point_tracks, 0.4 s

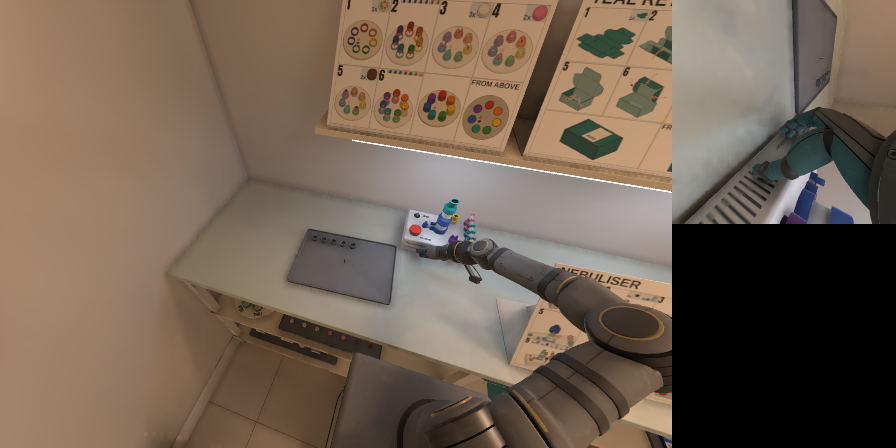R 332 99 845, 24 6 97, -97 -2 25, 59, tips 22 7 106, 20 78 106, 7 79 105. Base. Head 17 49. Camera 735, 0 -66 -75
0: (437.6, 254.2, 0.729)
1: (444.5, 252.5, 0.836)
2: (419.9, 251.3, 0.855)
3: (0.022, 0.007, 0.106)
4: (0.020, 0.078, 0.106)
5: (0.007, 0.079, 0.105)
base: (0.000, 0.000, 0.000)
head: (0.299, 0.849)

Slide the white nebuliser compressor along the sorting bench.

0: (435.8, 247.7, 0.745)
1: (444.6, 247.0, 0.849)
2: (418.0, 245.4, 0.872)
3: (0.013, 0.000, 0.105)
4: (0.020, 0.079, 0.106)
5: (0.005, 0.080, 0.105)
